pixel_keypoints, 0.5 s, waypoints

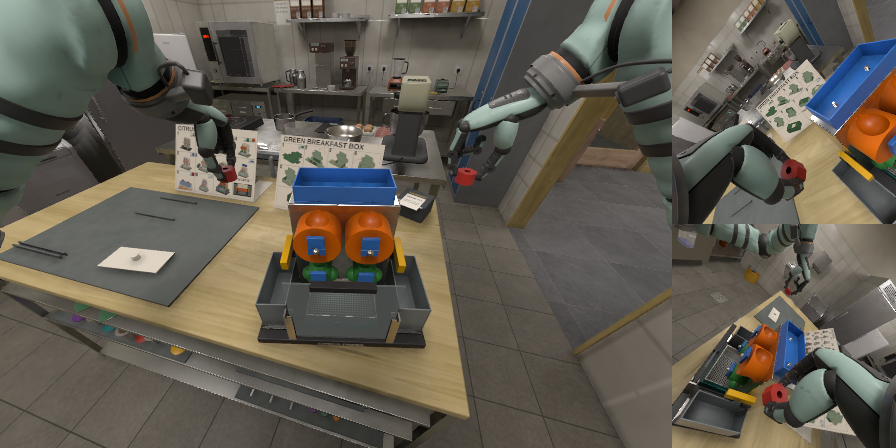R 203 -81 346, 1 78 63, -92 -25 32, 12, tips 13 22 104, 12 56 105, 6 38 52. L -176 -88 356, 1 78 63, -9 63 -78, 11, tips 13 -22 104, 13 -56 105, 5 -37 53. Base. Camera 552, 0 -78 -63

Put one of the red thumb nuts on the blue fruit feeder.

R667284500638422506623419494t501512497i502490497m500500500 L365281496392420510397411485t501489497i501511497m500500501 B500500500
